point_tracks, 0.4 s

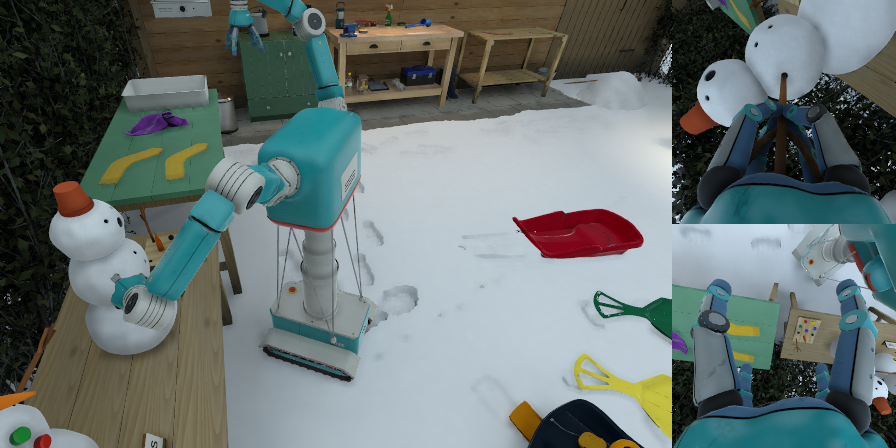R -341 -657 1331, -1 78 62, -32 58 -74, 126, tips 0 -73 123, 72 0 123, 0 72 123, -72 0 123. L -498 147 845, -66 -8 75, 49 71 50, 4, tips 0 6 122, 9 0 122, 0 -11 122, -8 0 123. Base. Camera 1028, 1 -78 -62
0: (238.8, 9.9, 1.257)
1: (253.4, 42.9, 1.386)
2: (233.3, 51.4, 1.277)
3: (0.000, -0.073, 0.123)
4: (0.072, 0.000, 0.123)
5: (0.000, 0.072, 0.123)
6: (-0.072, 0.000, 0.123)
10: (136.8, 296.8, 0.755)
11: (128.5, 288.1, 0.851)
12: (120.7, 281.8, 0.839)
13: (0.000, 0.006, 0.122)
14: (0.009, 0.000, 0.122)
15: (0.000, -0.011, 0.122)
16: (-0.008, 0.000, 0.123)
base: (0.000, 0.000, 0.000)

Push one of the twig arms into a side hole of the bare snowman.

10: (135.8, 295.8, 0.764)
11: (127.0, 286.8, 0.859)
12: (120.5, 281.6, 0.849)
13: (0.000, -0.018, 0.104)
14: (-0.029, -0.003, 0.084)
15: (0.000, 0.028, 0.079)
16: (0.031, -0.003, 0.081)
